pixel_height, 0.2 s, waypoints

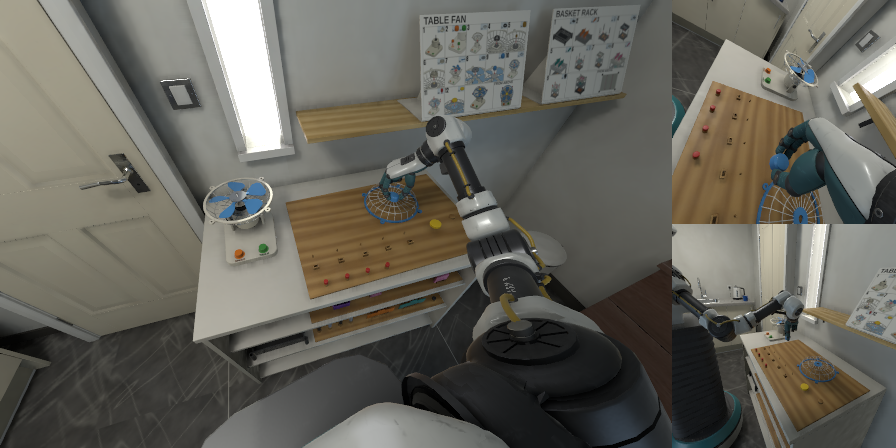R 181 489 557, 0 100 0, -99 0 15, 20, tips 15 29 124, 23 63 125, 6 63 125, -10 43 56, -22 42 51. Base. Head -26 47. Camera 705, 0 74 67, 100 0 0

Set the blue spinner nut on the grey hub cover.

R393194216500501500486t501514496i499495499m500493498r500500500l500500500 B533552609
